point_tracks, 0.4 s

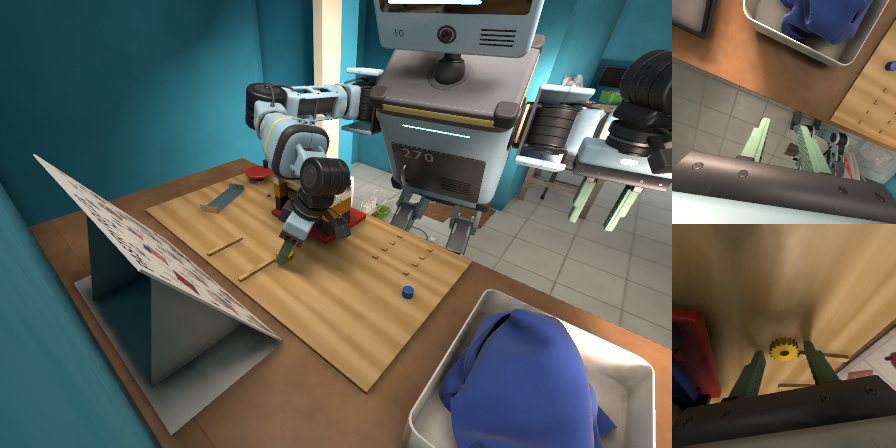R -110 58 704, -43 69 58, -23 54 -81, 54. L 423 -10 524, -2 83 56, -86 -29 41, 39. Base. Camera 470, 2 -83 -55
0: (305.8, 210.1, 0.635)
1: (291.1, 239.3, 0.734)
2: (279.3, 259.4, 0.674)
10: (630.0, 146.7, 0.457)
11: (570.5, 211.9, 0.536)
12: (613.2, 222.0, 0.512)
base: (0.000, 0.000, 0.000)

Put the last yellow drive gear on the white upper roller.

0: (305.9, 211.9, 0.637)
1: (291.1, 240.6, 0.736)
2: (279.5, 260.8, 0.677)
